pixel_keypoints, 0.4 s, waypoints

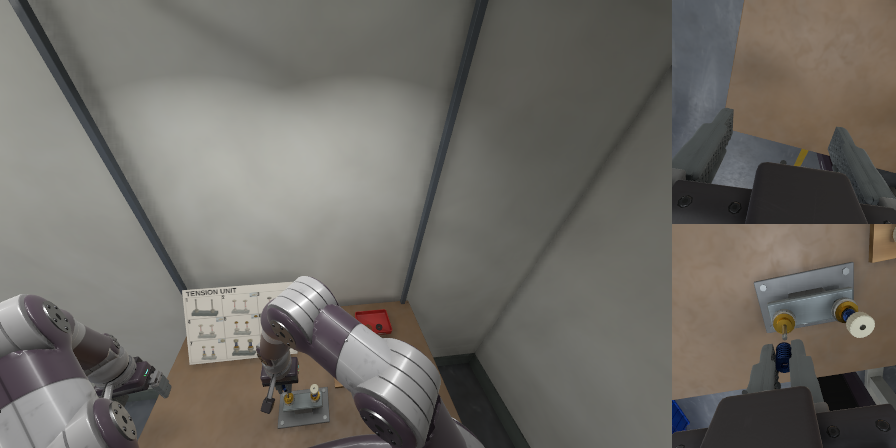R -152 487 671, 0 83 56, 100 -6 8, 15. L -515 462 603, 0 83 56, 97 -13 19, 94. Base. Camera 959, 0 -83 -56

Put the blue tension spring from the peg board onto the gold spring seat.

R444718522446746520454744519 L285724500333746500285763500 B500500500
